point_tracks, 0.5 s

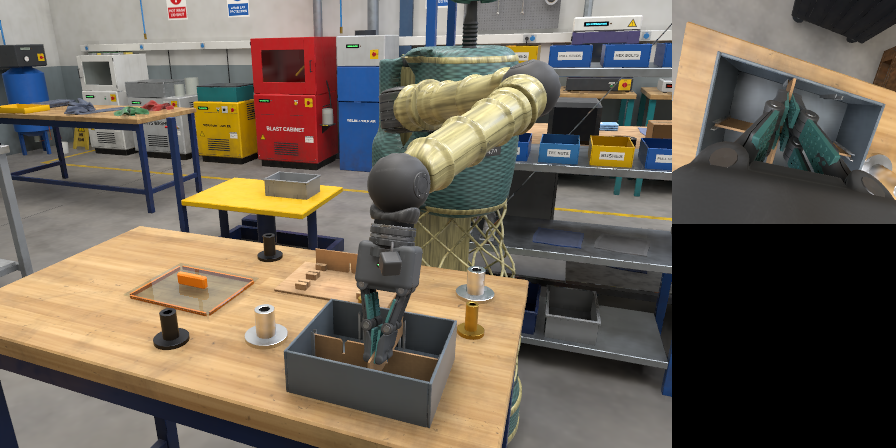R 60 173 737, -12 99 1, -92 -11 37, 2. Base. Camera 1362, -2 -94 -33
0: (388.3, 261.9, 0.736)
1: (385.7, 348.5, 0.733)
2: (370.5, 345.3, 0.741)
base: (0.000, 0.000, 0.000)

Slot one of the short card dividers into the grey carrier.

0: (388.5, 270.9, 0.740)
1: (385.1, 356.8, 0.738)
2: (371.6, 353.9, 0.745)
